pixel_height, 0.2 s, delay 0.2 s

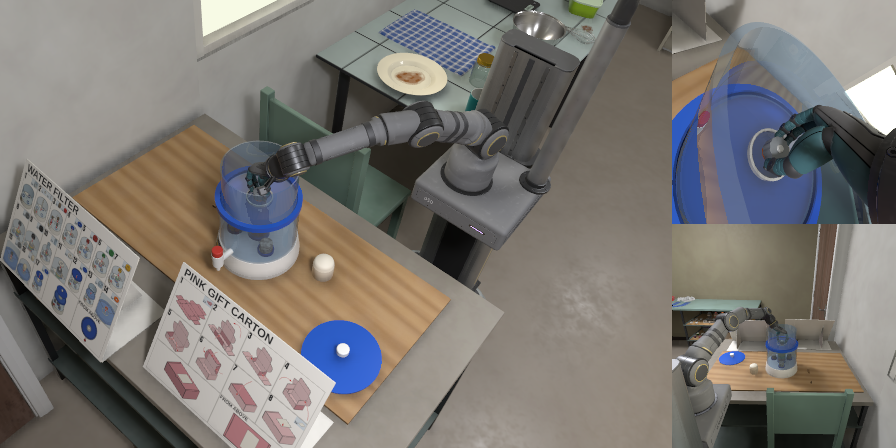R -68 1089 1038, 0 100 0, -64 0 76, 29, tips 13 18 105, 21 59 105, 5 59 105. Base. Camera 1317, 9 75 66, 99 -11 0

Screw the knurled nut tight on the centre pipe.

R258191227499410500511t500495500i500507500m501507500 B500500500
